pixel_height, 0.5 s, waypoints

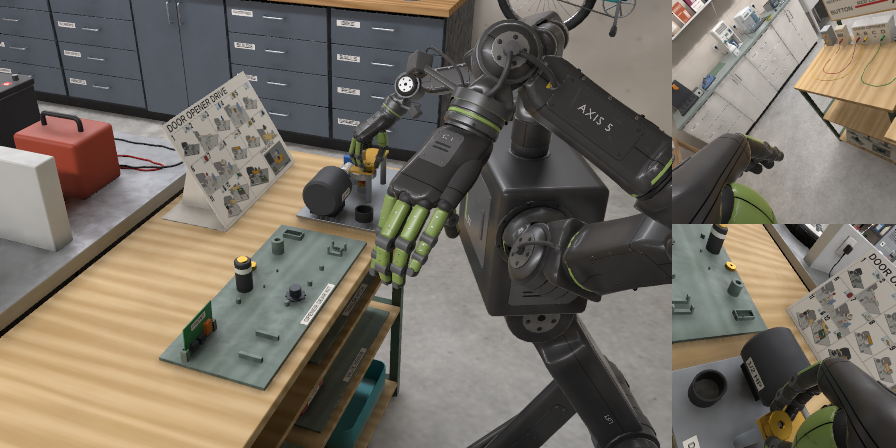R 76 817 1675, -1 100 0, -98 -1 -22, 19, tips 15 30 124, 24 64 126, 6 65 126, -10 40 59, -21 40 54. L 85 431 674, 0 100 -1, 74 1 68, 96, tips 15 12 123, 21 -106 124, 4 -106 125, -13 -107 122, -28 -104 102. Base. Camera 939, -1 51 86, 100 1 0

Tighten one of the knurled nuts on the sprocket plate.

R368162125500556501485t502519493i498487496m499490496r499502497l500502497 L417246508500500500500 B500500500
